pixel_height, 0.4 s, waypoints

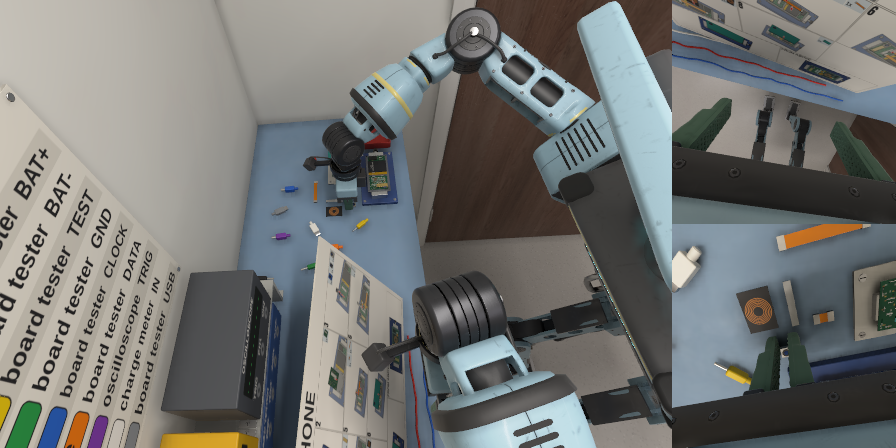R -36 781 576, 0 100 0, -1 0 100, 11. L 87 580 132, 0 100 0, -5 0 100, 110. Base. Camera 796, -7 83 55, 100 9 0

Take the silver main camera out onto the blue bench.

R348202014500499500515 L430361217 B500500500
